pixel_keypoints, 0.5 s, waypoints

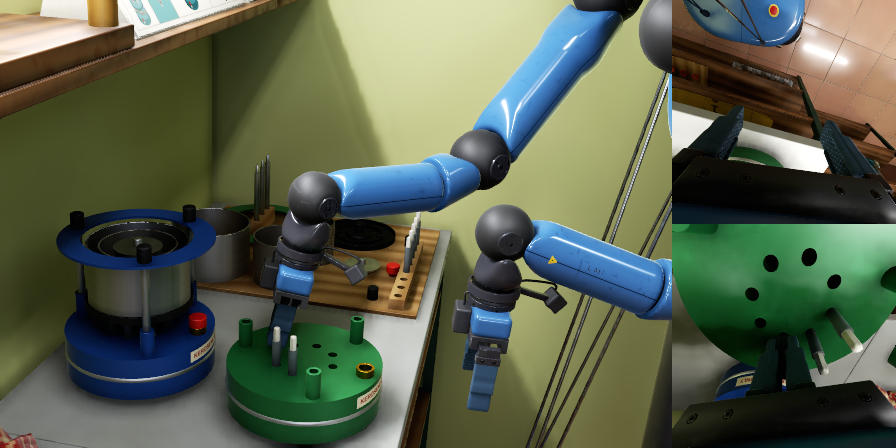R -87 166 1265, -25 91 33, 6 36 -93, 12. L 195 219 1179, -11 93 36, -8 35 -93, 94. Base. Camera 719, 5 -93 -36

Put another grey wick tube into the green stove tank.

R460557500441652506441676495 L653618500 B500500500
